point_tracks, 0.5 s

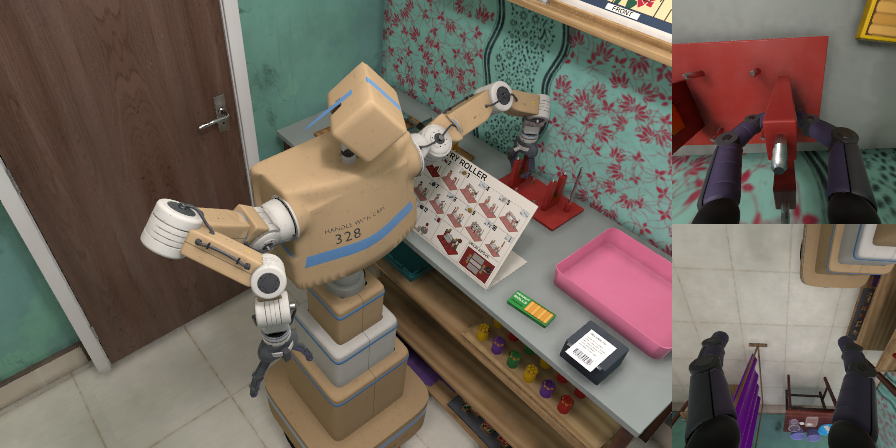R -121 336 1263, 1 72 69, 80 -42 42, 126, tips 0 -74 146, 0 74 147. L 658 -184 2017, 2 73 69, -58 -55 60, 16, tips 0 16 145, 0 -16 146. Base. Camera 1345, -2 -72 -69
0: (276.7, 342.0, 1.180)
1: (253.3, 390.4, 1.232)
2: (308.1, 355.5, 1.294)
3: (0.000, -0.074, 0.146)
4: (0.000, 0.074, 0.147)
10: (525.5, 144.1, 1.935)
11: (514.5, 169.2, 2.028)
12: (522.3, 174.2, 2.007)
13: (0.000, 0.016, 0.145)
14: (0.000, -0.016, 0.146)
base: (0.000, 0.000, 0.000)

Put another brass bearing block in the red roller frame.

0: (276.7, 342.0, 1.180)
1: (253.3, 390.5, 1.232)
2: (308.0, 355.6, 1.294)
10: (525.1, 145.2, 1.938)
11: (515.1, 170.7, 2.029)
12: (521.3, 174.6, 2.012)
13: (0.000, 0.017, 0.145)
14: (0.000, -0.017, 0.146)
